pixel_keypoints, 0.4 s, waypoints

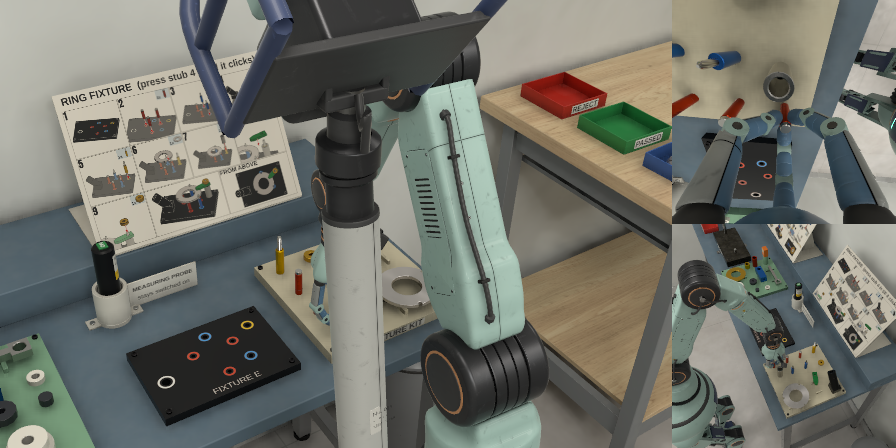R 2 152 1419, -2 82 57, 14 57 -81, 9, tips 0 -11 147, 11 7 147, -12 7 147. Base. Camera 978, 2 -82 -57

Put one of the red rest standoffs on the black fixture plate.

R499540495498619493499631498t500515491i481489487m519489487 B500500500
